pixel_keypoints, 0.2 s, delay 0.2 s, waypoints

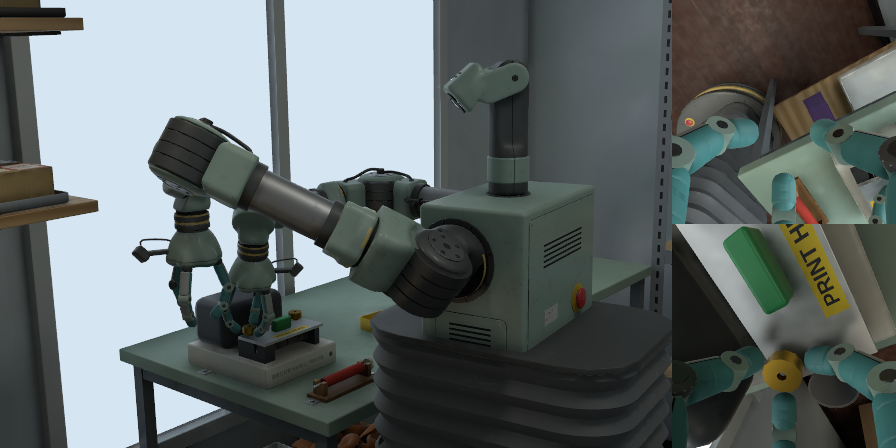R -170 198 1779, -8 92 38, -22 35 -91, 33, tips 0 -24 146, 21 13 147, -21 13 147. L -239 154 1561, 3 98 21, -75 -12 66, 42, tips 0 29 147, 25 -14 147, -25 -14 147. Base. Camera 658, -3 -98 -20

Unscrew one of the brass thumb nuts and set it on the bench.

R416569501421643497406657504t500501499i500500500m500500500 L358532500350627501375637499t500500500i500500500m500500500 B500500500
